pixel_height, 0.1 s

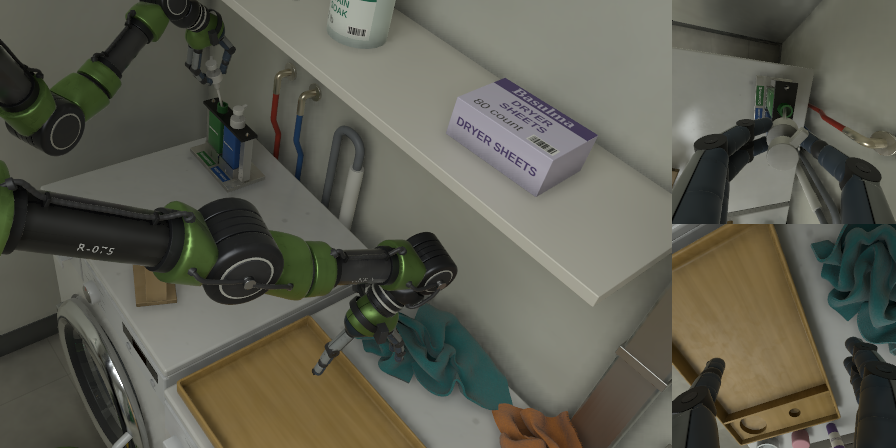R 188 948 703, 0 100 0, 93 0 36, 126, tips 0 -75 146, 12 74 147, -12 74 147. L -153 829 1369, 18 97 17, 75 -25 62, 27, tips 0 23 145, 12 -21 147, -12 -21 146. Base. Camera 1086, 10 67 73, 99 -15 0

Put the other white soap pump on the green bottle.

L218080233495500507485t500491497i500510497m500508497 B500500500
